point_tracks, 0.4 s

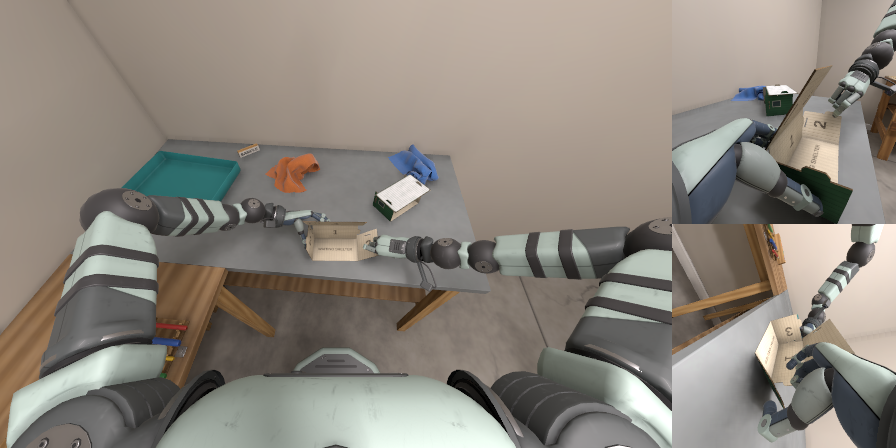R 120 76 661, -21 11 97, -96 -23 -18, 33, tips 13 8 92, 12 71 93, 5 37 62, -8 34 55. L -55 33 684, 60 76 25, -69 65 -31, 81, tips 13 11 103, 18 -88 105, 3 -90 105, -11 -90 102. Base. Head 0 55. Camera 631, 0 -57 -82
0: (394.8, 248.9, 0.544)
1: (384.1, 250.7, 0.665)
2: (367.5, 247.0, 0.656)
3: (0.013, 0.008, 0.092)
4: (0.012, 0.071, 0.093)
5: (0.005, 0.037, 0.062)
6: (-0.008, 0.034, 0.055)
10: (291.4, 203.1, 0.654)
11: (304.8, 245.0, 0.669)
12: (328.5, 223.0, 0.700)
13: (0.013, 0.011, 0.103)
14: (0.018, -0.088, 0.105)
15: (0.003, -0.090, 0.105)
16: (-0.011, -0.090, 0.102)
base: (0.000, 0.000, 0.000)
head: (-0.001, 0.961)

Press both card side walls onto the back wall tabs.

0: (392.1, 248.7, 0.547)
1: (381.9, 250.6, 0.669)
2: (365.4, 246.8, 0.659)
4: (0.013, 0.071, 0.093)
10: (291.3, 203.2, 0.654)
11: (304.8, 245.1, 0.669)
12: (328.4, 223.1, 0.700)
13: (0.012, 0.010, 0.103)
14: (0.018, -0.090, 0.105)
16: (-0.011, -0.091, 0.102)
head: (0.000, 0.959)
